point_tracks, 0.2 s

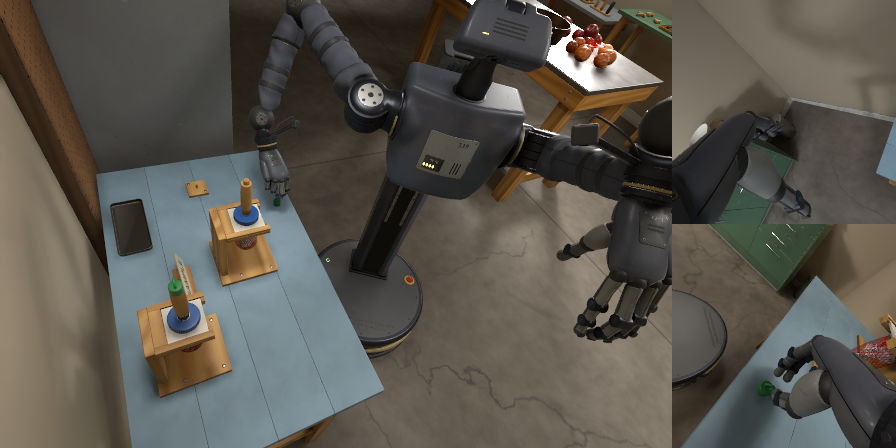R -181 -105 1165, -19 63 76, 52 72 -47, 15, tips 15 32 124, 24 62 125, 6 63 125, -10 40 66, -21 39 60. L 320 87 501, -19 62 76, 16 -74 65, 96, tips 15 12 123, 21 -106 124, 4 -106 125, -13 -107 122, -28 -104 102. Base. Camera 915, 19 -62 -76
0: (279.7, 160.2, 1.074)
1: (274.3, 185.4, 1.174)
2: (279.4, 193.1, 1.157)
3: (0.015, 0.032, 0.124)
4: (0.024, 0.062, 0.125)
5: (0.006, 0.063, 0.125)
6: (-0.010, 0.040, 0.066)
7: (-0.021, 0.039, 0.060)
10: (648.0, 234.4, 0.410)
11: (564.0, 253.7, 0.539)
12: (586.5, 328.4, 0.463)
13: (0.015, 0.012, 0.123)
14: (0.021, -0.106, 0.124)
15: (0.004, -0.106, 0.125)
16: (-0.013, -0.107, 0.122)
17: (-0.028, -0.104, 0.102)
base: (0.000, 0.000, 0.000)

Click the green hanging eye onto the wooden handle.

0: (279.4, 165.2, 1.088)
1: (274.2, 189.7, 1.187)
2: (279.1, 197.4, 1.170)
6: (-0.010, 0.041, 0.066)
7: (-0.021, 0.039, 0.059)
10: (648.2, 234.4, 0.410)
11: (564.1, 253.7, 0.539)
12: (586.6, 328.4, 0.463)
